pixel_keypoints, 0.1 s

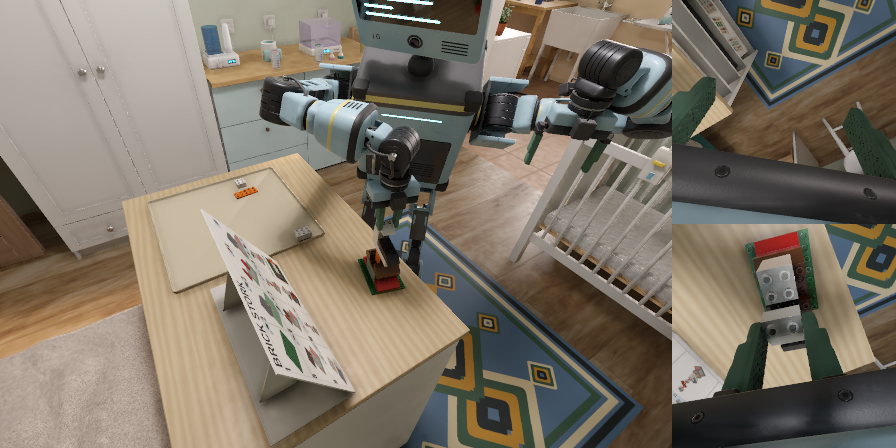R 127 -2 830, -2 74 67, 97 -16 20, 31. L 498 -139 759, -2 74 67, 97 18 -17, 110. Base. Camera 1583, 2 -74 -67

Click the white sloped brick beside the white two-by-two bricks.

R556441505547501507555499500 L746330500
